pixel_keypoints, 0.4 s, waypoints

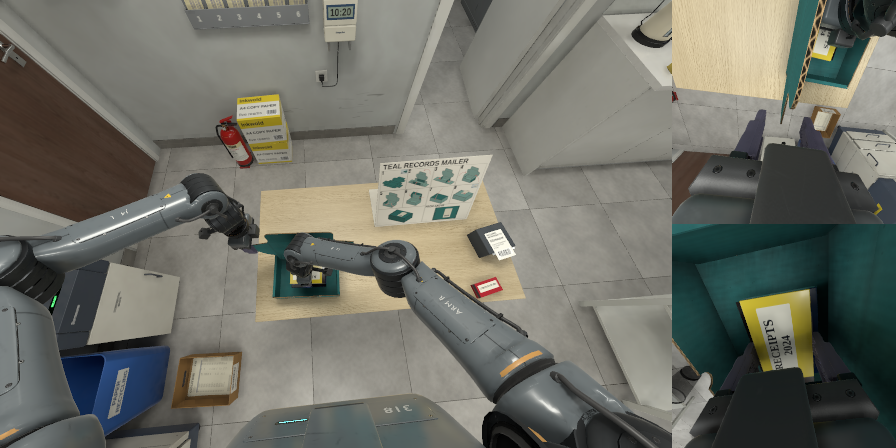R -113 199 894, 0 36 93, -4 -93 36, 75. L -272 60 735, 0 39 92, 4 92 -39, 50. Base. Camera 1746, 0 -36 -93

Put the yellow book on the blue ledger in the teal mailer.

R468566506471594503471553508 L402505500 B500500500
